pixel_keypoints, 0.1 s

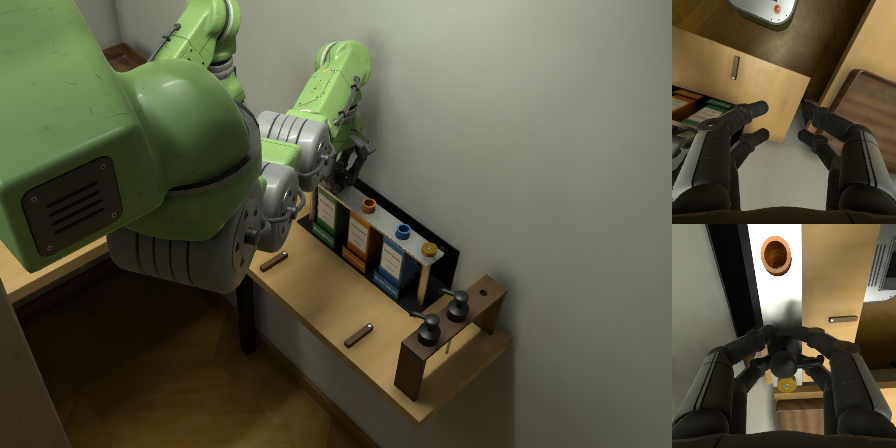R 1 -87 1405, -4 71 71, -76 44 -49, 15, tips 19 -16 147, 18 15 146, -18 15 147, -18 -14 146. L -212 -157 1362, -4 70 71, -88 -37 31, 36, tips 19 26 146, 18 -25 147, -18 -25 147, -18 25 146. Base. Camera 1089, 5 -71 -71

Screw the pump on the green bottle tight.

R502356500507424501492437499t500495499i500507499m500505499r500494499 L381292500373365501399381499t500501500i500499501m500500500r500500501 B500500500
